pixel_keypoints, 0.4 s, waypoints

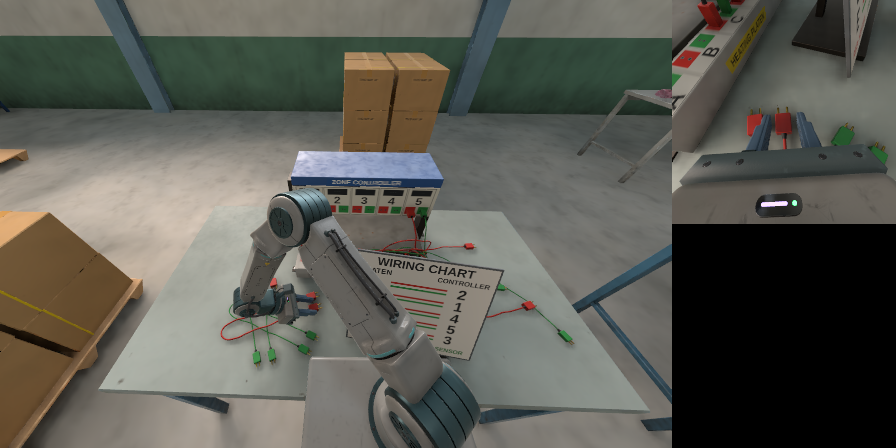R -85 279 761, 73 30 62, 30 67 -68, 36. Base. Camera 766, 0 -71 -70

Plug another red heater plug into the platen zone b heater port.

R444619513 B500500500
